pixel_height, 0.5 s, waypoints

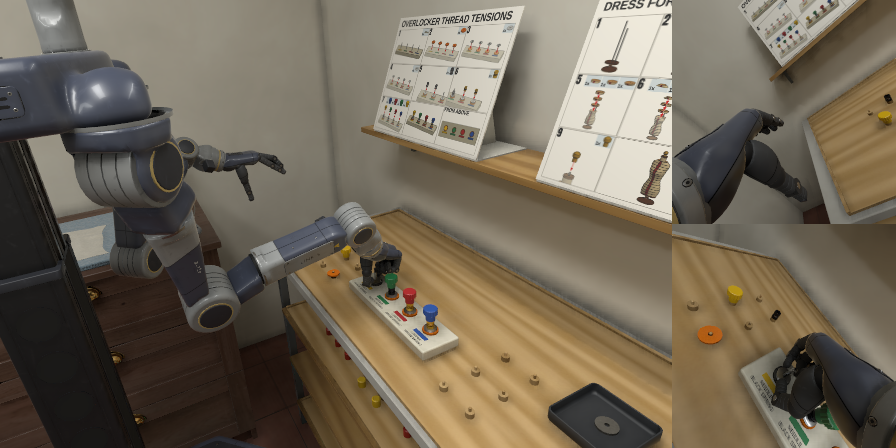R 48 553 890, -5 100 6, 57 -2 82, 9, tips 18 29 107, 18 63 109, 6 43 67, -10 40 59, -21 39 54. L -231 388 1188, 45 87 21, -78 50 -37, 96, tips 15 12 123, 21 -106 124, 4 -106 125, -13 -107 122, -28 -104 102. Base. Camera 589, -3 41 91, 100 8 0

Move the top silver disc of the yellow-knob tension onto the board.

R373267073500500500491t501508496i502489494m500501497r500501497l500501498 L265183201 B500500500
